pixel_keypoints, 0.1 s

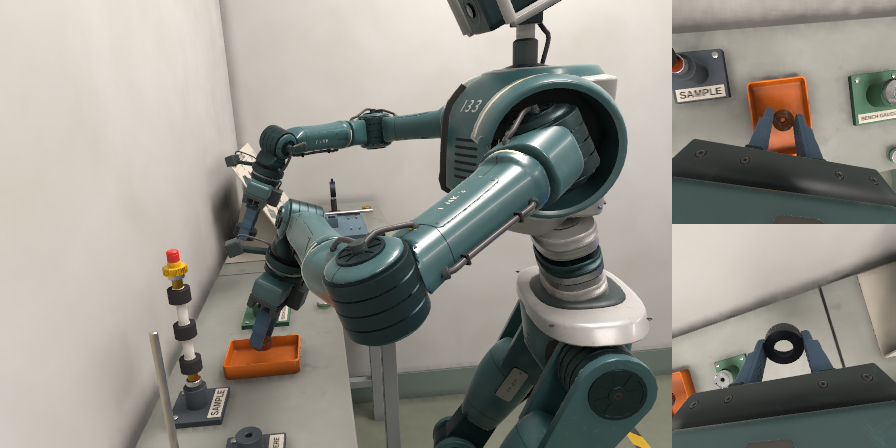R -198 15 1162, -36 90 24, 5 -24 97, 48. L -120 179 856, -33 87 37, 30 -27 91, 29. Base. Camera 441, -8 -96 -26

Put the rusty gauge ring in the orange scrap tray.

R428434500408514504413503496 L448587505430674490424683521 B500500500
